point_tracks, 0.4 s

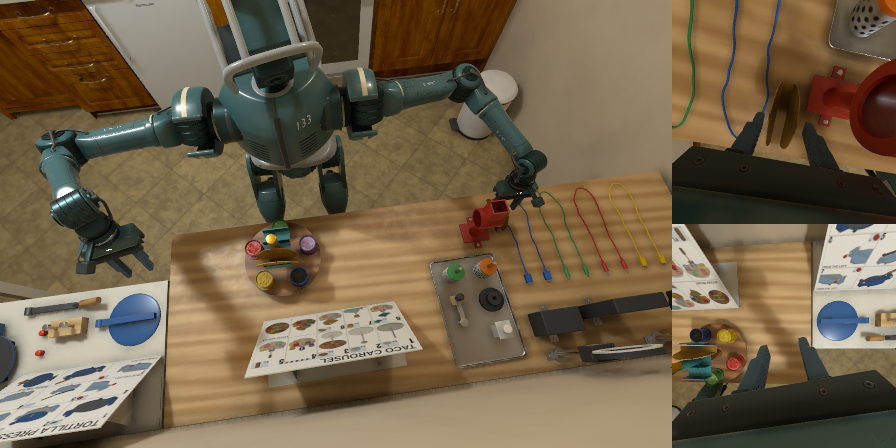R -468 105 803, 13 64 76, -94 31 -11, 41. L 556 -56 1126, 5 54 84, -99 11 -2, 54. Base. Camera 1920, -2 -36 -93
0: (104.6, 236.5, 0.712)
1: (149.9, 263.2, 0.807)
2: (124.1, 271.6, 0.800)
10: (517.5, 182.9, 1.025)
11: (491.8, 207.3, 1.125)
12: (513.8, 204.7, 1.126)
base: (0.000, 0.000, 0.000)

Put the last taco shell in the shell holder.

0: (104.6, 236.5, 0.712)
1: (150.0, 263.2, 0.807)
2: (124.1, 271.6, 0.800)
10: (512.7, 187.6, 1.056)
11: (488.2, 210.9, 1.157)
12: (509.6, 208.4, 1.158)
